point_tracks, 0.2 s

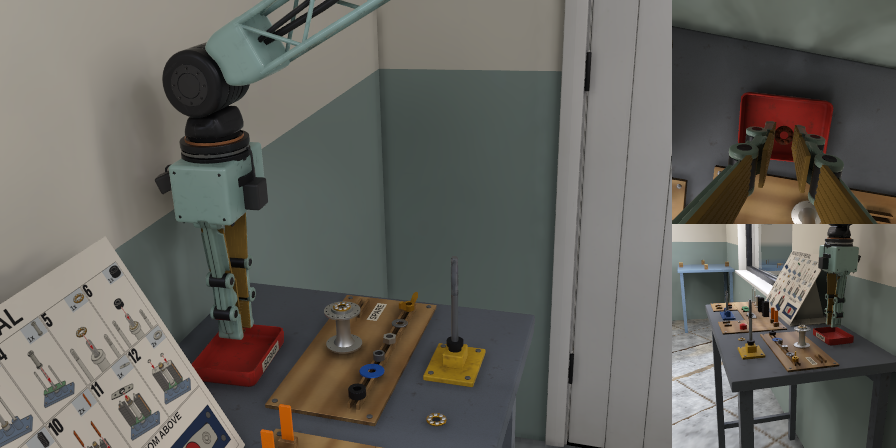R -142 131 1147, 6 93 37, 30 -37 88, 23. Camera 612, -6 -93 -37
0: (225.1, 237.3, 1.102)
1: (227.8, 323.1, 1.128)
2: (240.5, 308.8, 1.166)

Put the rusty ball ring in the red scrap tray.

0: (226.9, 252.8, 1.111)
1: (230.6, 336.4, 1.139)
2: (241.0, 324.1, 1.171)
